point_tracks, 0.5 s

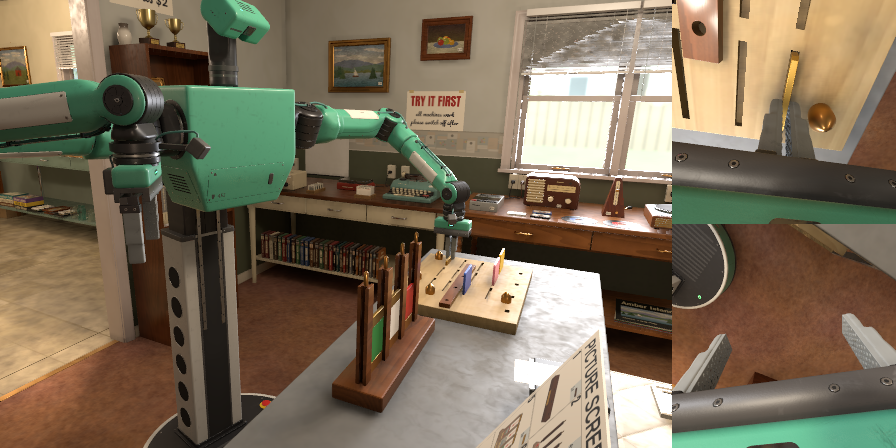R -290 28 702, -1 97 25, 20 25 -95, 110. L 376 102 1518, -1 97 25, -89 -12 44, 5. Base. Camera 527, 1 -97 -25
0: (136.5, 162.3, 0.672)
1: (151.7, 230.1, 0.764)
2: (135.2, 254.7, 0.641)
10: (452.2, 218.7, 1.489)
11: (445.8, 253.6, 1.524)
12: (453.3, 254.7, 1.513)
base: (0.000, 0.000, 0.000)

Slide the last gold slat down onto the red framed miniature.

0: (136.3, 162.3, 0.672)
1: (151.6, 230.1, 0.764)
2: (135.1, 254.8, 0.641)
10: (450.0, 206.3, 1.421)
11: (444.1, 243.2, 1.455)
12: (450.4, 244.1, 1.447)
